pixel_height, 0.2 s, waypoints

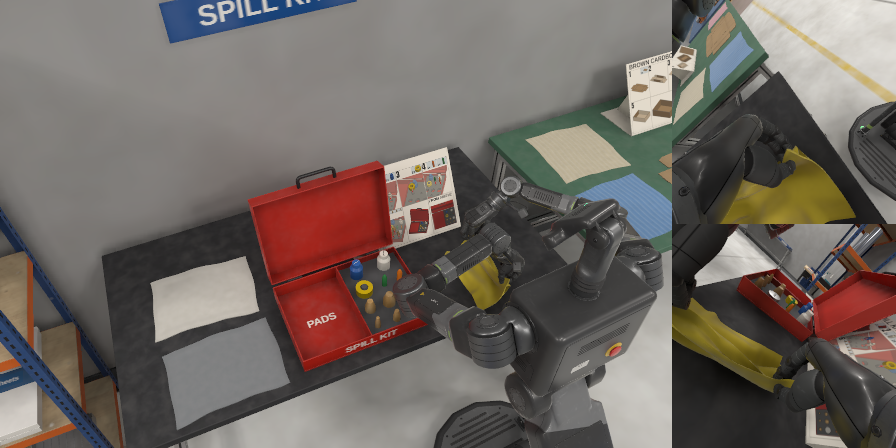R 395 1415 1296, -17 98 -7, -91 -19 -37, 3, tips 15 36 123, 24 51 126, 6 57 123, -10 43 56, -22 42 51. L 470 1414 1112, -17 98 -7, -91 -18 -37, 4, tips 16 -35 124, 23 -60 124, 8 -49 126, -10 -42 56, -22 -42 51. Base. Camera 1484, -4 71 70, 100 5 0

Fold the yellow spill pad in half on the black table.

R474238058501500499497t502514495i497488495m500497499r500500500l501499500 L507279059501500499496t501483494i499501499m497511494r500501501l501501500 B500500500
